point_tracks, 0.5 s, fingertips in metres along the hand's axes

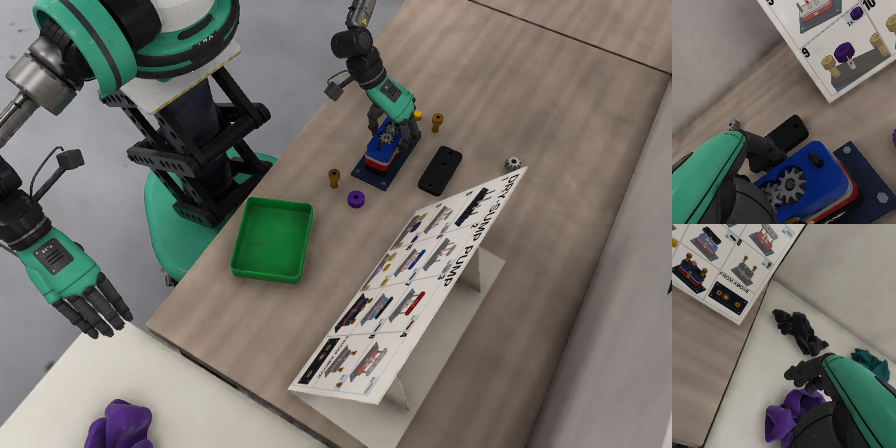R -353 103 855, -1 51 86, 74 58 -34, 96, tips 15 -12 123, 21 106 124, 4 106 125, -13 107 122, -28 104 102. L 112 -181 1202, 0 51 86, -87 -43 25, 48, tips 15 -15 125, 24 -78 125, 6 -79 125, -10 -40 60, -21 -40 54. Base. Camera 997, 1 -51 -86
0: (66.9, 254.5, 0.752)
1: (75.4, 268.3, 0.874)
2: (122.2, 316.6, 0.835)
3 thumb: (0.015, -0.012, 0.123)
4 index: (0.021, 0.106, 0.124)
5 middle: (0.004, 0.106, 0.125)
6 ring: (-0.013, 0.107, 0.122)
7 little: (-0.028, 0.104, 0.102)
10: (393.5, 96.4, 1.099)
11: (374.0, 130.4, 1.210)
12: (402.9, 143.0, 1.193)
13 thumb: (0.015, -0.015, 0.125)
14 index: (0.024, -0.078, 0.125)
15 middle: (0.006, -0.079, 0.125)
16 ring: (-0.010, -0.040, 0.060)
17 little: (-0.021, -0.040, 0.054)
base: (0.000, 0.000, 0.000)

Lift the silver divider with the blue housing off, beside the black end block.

0: (66.6, 254.3, 0.752)
1: (75.2, 268.2, 0.874)
2: (122.0, 316.5, 0.835)
10: (397.7, 69.4, 1.039)
11: (380.2, 109.3, 1.148)
12: (404.1, 119.3, 1.135)
13 thumb: (0.018, -0.048, 0.116)
14 index: (0.023, -0.062, 0.122)
15 middle: (0.005, -0.061, 0.120)
16 ring: (-0.010, -0.041, 0.057)
17 little: (-0.021, -0.041, 0.052)
